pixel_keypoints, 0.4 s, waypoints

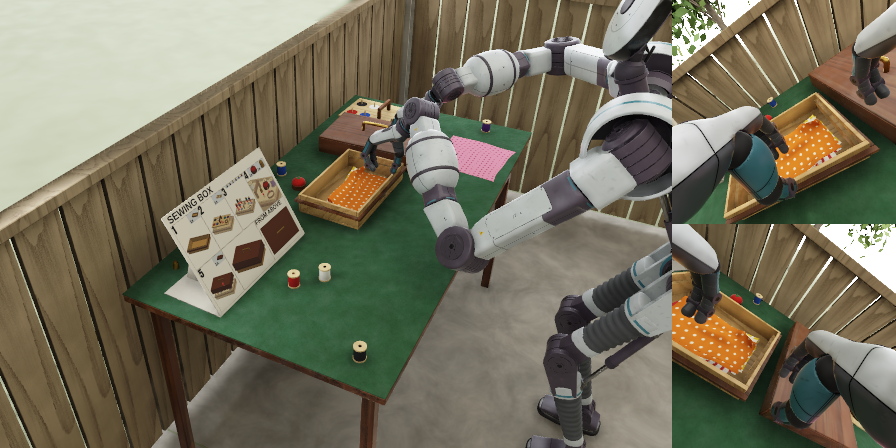R 248 -286 2187, 0 82 58, -89 -27 37, 44, tips 21 26 153, 30 90 155, 6 90 155. L 154 -187 2039, 0 81 59, 90 26 -36, 44, tips 21 -26 153, 30 -90 155, 6 -90 155. Base. Camera 1158, 1 -81 -58

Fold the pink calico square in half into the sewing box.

R590316523598365521577360523t500499500i500501500m500501500 L568349526577401525555394526t500501501i500499500m500499500 B500500500
